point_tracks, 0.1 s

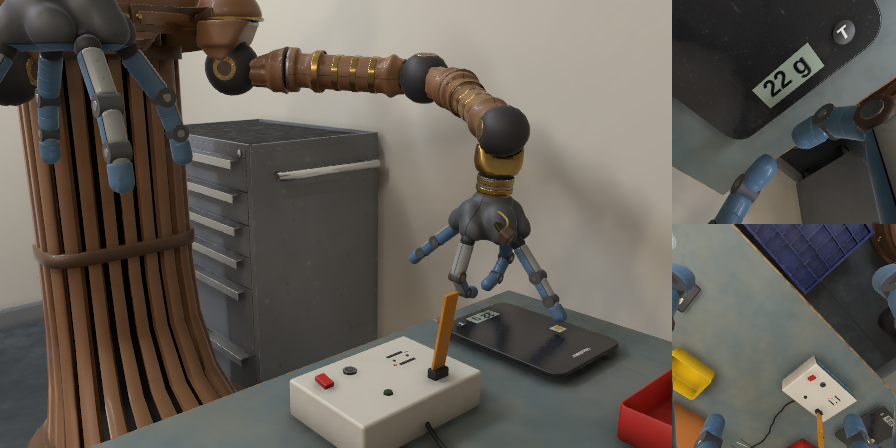R -258 -64 637, 1 97 25, 78 -16 61, 195, tips 0 -110 179, 109 0 179, 0 109 179, -109 0 179. L 248 119 1090, -6 94 32, -72 18 -67, 26, tips 0 23 163, 146 0 157, 0 -23 162, -146 0 158. Camera 428, -1 -97 -25
0: (66.1, 36.0, 0.607)
1: (-41.3, 171.8, 0.572)
2: (178.7, 149.5, 0.703)
3: (0.000, -0.110, 0.179)
4: (0.109, 0.000, 0.179)
5: (0.000, 0.109, 0.179)
6: (-0.109, 0.000, 0.179)
10: (487.6, 226.2, 1.051)
11: (470.3, 295.0, 1.074)
12: (485.4, 288.2, 1.105)
13: (0.000, 0.023, 0.163)
14: (0.146, 0.000, 0.157)
15: (0.000, -0.023, 0.162)
16: (-0.146, 0.000, 0.158)

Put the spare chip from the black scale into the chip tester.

0: (66.0, 35.9, 0.607)
1: (-41.4, 171.6, 0.572)
2: (178.6, 149.4, 0.703)
10: (492.6, 221.4, 1.041)
11: (474.5, 290.7, 1.065)
12: (491.5, 284.6, 1.094)
14: (0.146, 0.000, 0.158)
15: (0.000, -0.023, 0.163)
